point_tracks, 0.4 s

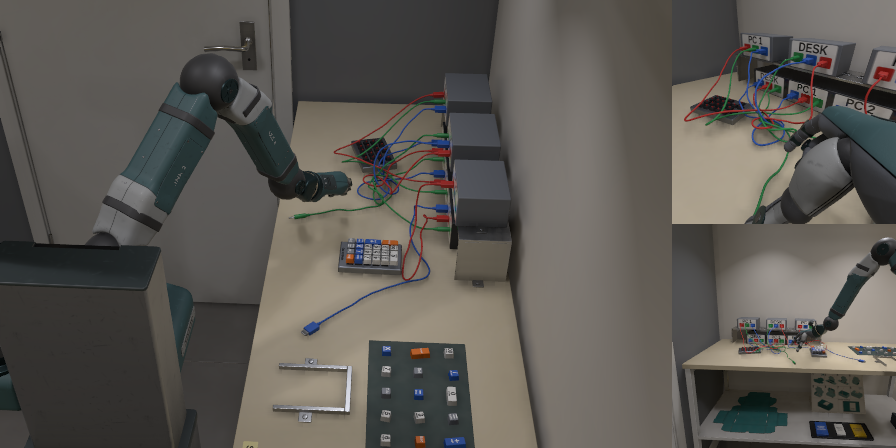R -21 -71 1939, -12 26 96, 96 -21 18, 57, tips 15 -5 124, 15 91 124, 6 44 75. Base. Camera 1184, 0 -80 -60
0: (332.1, 175.8, 1.824)
1: (309.9, 195.6, 1.932)
2: (342.0, 188.9, 1.946)
3: (0.015, -0.005, 0.124)
4: (0.015, 0.091, 0.124)
5: (0.006, 0.044, 0.075)
base: (0.000, 0.000, 0.000)

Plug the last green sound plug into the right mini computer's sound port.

0: (319.0, 164.3, 1.838)
1: (311.4, 199.1, 1.933)
2: (328.0, 187.6, 1.949)
3: (0.016, 0.015, 0.108)
4: (0.017, 0.072, 0.108)
